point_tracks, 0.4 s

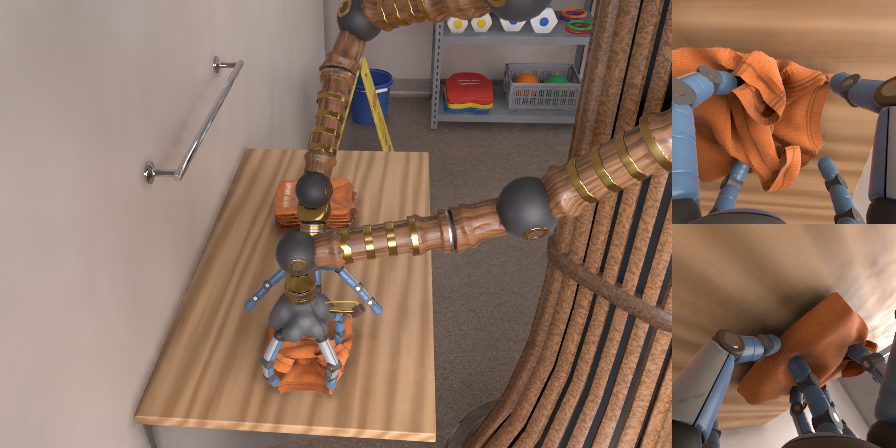R -52 205 1542, -1 99 12, -9 12 -99, 20, tips 0 -19 179, 146 0 157, 0 21 179, -146 0 158. L -62 278 1415, 3 80 60, 64 45 -62, 139, tips 0 79 179, 80 0 179, 0 -80 179, -80 0 179. Base. Camera 1080, -3 -82 -57
0: (312.3, 261.4, 1.528)
1: (313.0, 311.8, 1.562)
2: (310.7, 316.3, 1.523)
3: (0.000, -0.019, 0.179)
4: (0.146, 0.000, 0.157)
5: (0.000, 0.021, 0.179)
6: (-0.146, 0.000, 0.158)
10: (301.9, 316.1, 1.343)
11: (329.8, 380.4, 1.366)
12: (282.3, 336.3, 1.465)
13: (0.000, 0.079, 0.179)
14: (0.080, 0.000, 0.179)
15: (0.000, -0.080, 0.179)
16: (-0.080, 0.000, 0.179)
base: (0.000, 0.000, 0.000)

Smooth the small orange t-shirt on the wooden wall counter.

0: (312.3, 263.9, 1.525)
1: (312.4, 315.1, 1.552)
2: (311.1, 317.8, 1.528)
3: (0.000, -0.011, 0.179)
5: (0.000, 0.011, 0.179)
10: (301.9, 316.0, 1.343)
11: (329.8, 380.4, 1.366)
12: (282.3, 336.3, 1.465)
